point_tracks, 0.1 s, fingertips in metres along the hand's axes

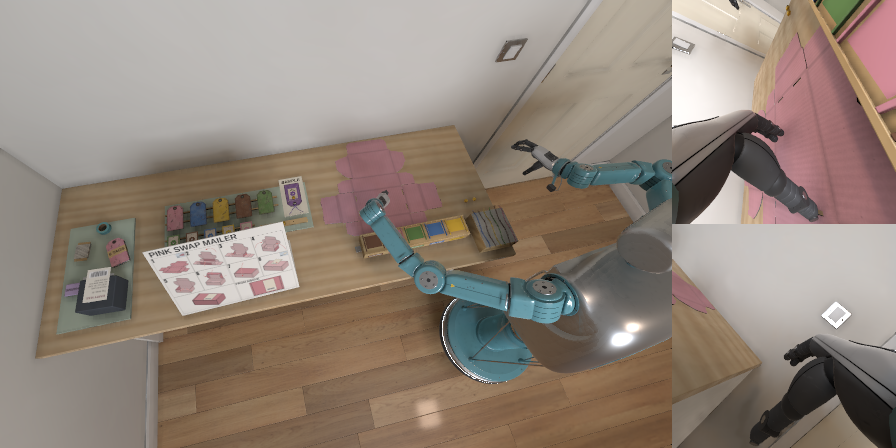R 741 -258 1248, -28 -3 96, -44 -88 -16, 96, tips 15 -12 123, 21 106 124, 4 106 125. L 151 -76 1273, -30 8 95, -73 63 -29, 96, tips 15 12 123, 21 -106 124, 4 -106 125. Base. Camera 1151, 2 -41 -91
0: (547.4, 153.2, 1.133)
1: (524.5, 171.8, 1.257)
2: (514.4, 145.4, 1.239)
3 thumb: (0.015, -0.012, 0.123)
4 index: (0.021, 0.106, 0.124)
5 middle: (0.004, 0.106, 0.125)
10: (385.2, 200.0, 1.159)
11: (361.9, 213.3, 1.256)
12: (381.5, 196.0, 1.289)
13 thumb: (0.015, 0.012, 0.123)
14 index: (0.021, -0.106, 0.124)
15 middle: (0.004, -0.106, 0.125)
base: (0.000, 0.000, 0.000)

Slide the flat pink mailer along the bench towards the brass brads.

0: (547.4, 153.2, 1.133)
1: (524.4, 171.8, 1.257)
2: (514.4, 145.4, 1.239)
10: (385.2, 200.2, 1.160)
11: (361.9, 213.4, 1.258)
12: (381.5, 196.2, 1.291)
